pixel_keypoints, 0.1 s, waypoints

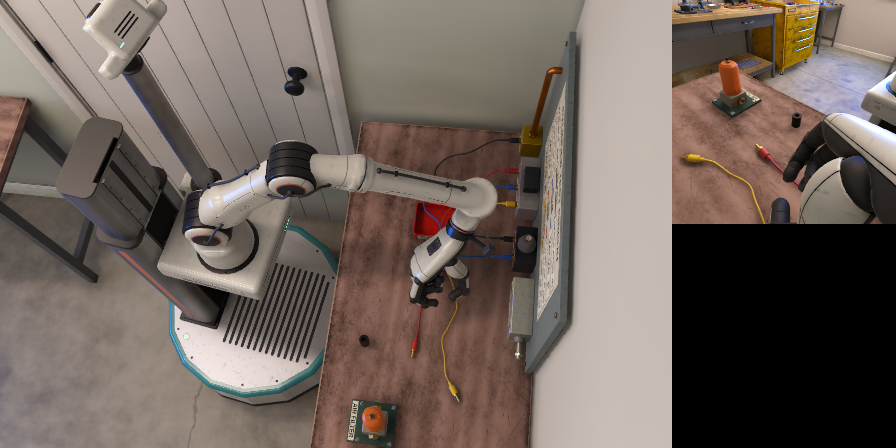R 260 188 1709, 29 74 60, -95 30 9, 11, tips 24 44 155, 25 91 157, 9 62 105, -14 57 94, -30 56 85. Base. Camera 1739, -11 -39 -92

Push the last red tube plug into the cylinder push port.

R594571502608623501592626502t500499500i500500500m500500500r500500499l500500500 B500501500
